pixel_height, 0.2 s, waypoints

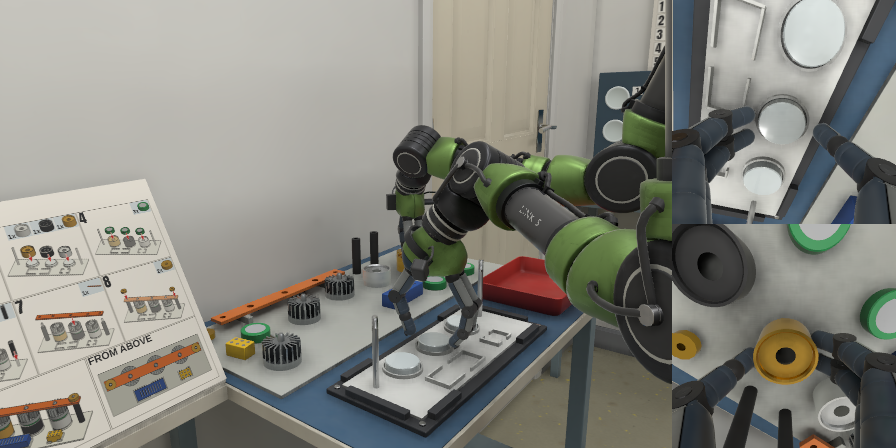R 140 343 1088, 0 100 0, 11 0 -99, 46, tips 0 -32 145, 12 32 147, -12 31 147. L 128 342 731, 0 100 0, -87 0 49, 53, tips 0 36 146, 12 -34 146, -12 -34 146. Base. Camera 375, -1 24 97, 100 4 0

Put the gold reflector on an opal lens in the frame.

R408250051500499500485t500515496i500487497m500487497 L428308067500497500500t500500500i500500500m500500500 B500500500
